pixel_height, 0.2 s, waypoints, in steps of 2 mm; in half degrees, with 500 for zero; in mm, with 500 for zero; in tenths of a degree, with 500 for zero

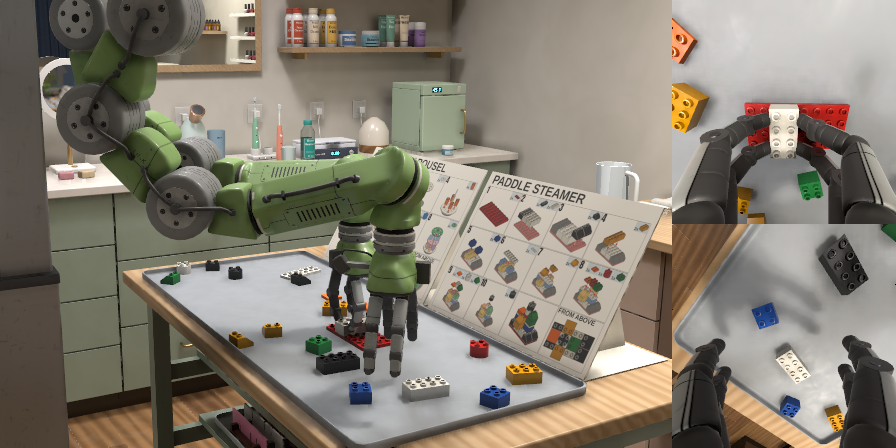R 84 448 1193, 0 100 0, 25 0 97, 126, tips 18 -74 147, 18 74 147, -18 74 147, -18 -74 147. L 35 497 1461, 0 100 0, 48 0 -88, 24, tips 18 19 145, 18 -21 145, -18 -20 145, -18 20 145. Base. Camera 1348, 0 21 98, 100 0 0

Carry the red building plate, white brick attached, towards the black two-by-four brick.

R395348449500514500488t500511500i500489500m500489500r500511500 L353320425500500500487t500499500i500501500m500501500r500499500 B500500500
